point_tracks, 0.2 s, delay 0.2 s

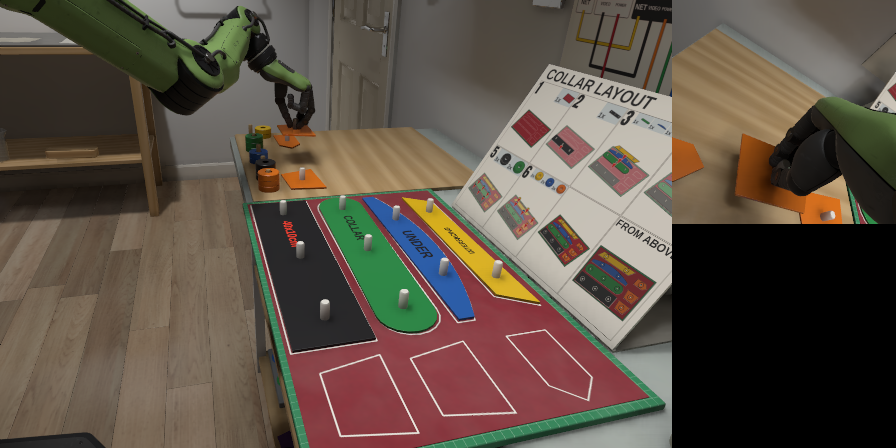R -91 -228 1100, 1 89 45, 100 -3 5, 3, tips 15 36 125, 25 53 126, 6 56 126, -10 41 58. Base. Camera 397, 3 -89 -45
0: (291.5, 64.7, 1.046)
1: (288.8, 120.7, 1.100)
2: (299.1, 120.5, 1.101)
3: (0.015, 0.036, 0.125)
4: (0.025, 0.053, 0.126)
5: (0.006, 0.056, 0.126)
6: (-0.010, 0.041, 0.058)
base: (0.000, 0.000, 0.000)

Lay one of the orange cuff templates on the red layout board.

0: (283.0, 61.1, 1.054)
1: (282.1, 117.0, 1.108)
2: (291.0, 116.4, 1.111)
3: (0.016, 0.045, 0.123)
4: (0.023, 0.049, 0.125)
5: (0.006, 0.051, 0.124)
